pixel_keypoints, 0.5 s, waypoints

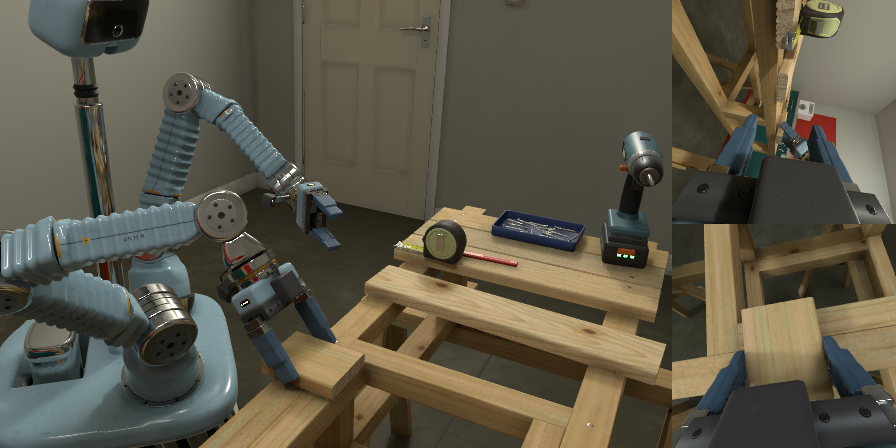R -41 181 875, 52 86 2, -49 32 -81, 89. L -6 11 1251, 46 47 -76, 7 -87 -49, 62. Camera 1303, 2 -93 -38

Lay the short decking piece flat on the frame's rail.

R425590503486677495452724513 L473493488499496487499550478
